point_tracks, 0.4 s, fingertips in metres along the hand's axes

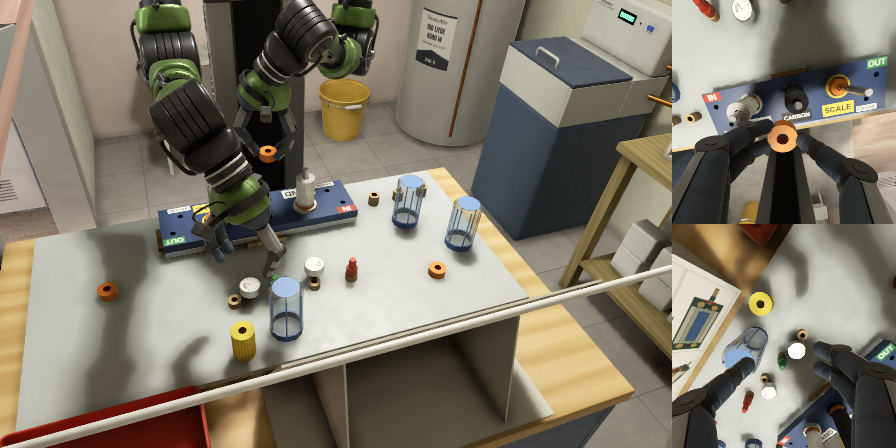R -138 54 790, -6 74 67, -89 -35 31, 63, tips 0 -41 145, 12 39 146, -12 39 147. L -128 -139 967, -4 75 66, -100 0 -6, 23, tips 0 21 145, 12 -20 147, -12 -19 146. Base. Camera 722, 5 -75 -66
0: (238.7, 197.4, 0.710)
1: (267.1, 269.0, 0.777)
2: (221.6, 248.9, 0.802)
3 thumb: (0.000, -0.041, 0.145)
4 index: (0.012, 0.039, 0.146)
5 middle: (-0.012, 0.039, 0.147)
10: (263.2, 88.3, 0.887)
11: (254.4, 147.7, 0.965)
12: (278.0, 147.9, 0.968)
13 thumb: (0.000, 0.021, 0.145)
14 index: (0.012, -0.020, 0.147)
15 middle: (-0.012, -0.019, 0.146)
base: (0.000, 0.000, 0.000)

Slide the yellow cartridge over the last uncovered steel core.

0: (235.0, 257.0, 0.693)
1: (265.2, 324.3, 0.761)
2: (216.8, 304.5, 0.784)
4 index: (0.012, 0.040, 0.146)
5 middle: (-0.012, 0.039, 0.146)
10: (253.2, 94.3, 0.884)
11: (248.8, 153.6, 0.962)
12: (264.4, 153.7, 0.964)
13 thumb: (0.000, 0.012, 0.142)
14 index: (0.012, -0.011, 0.144)
15 middle: (-0.012, -0.014, 0.144)
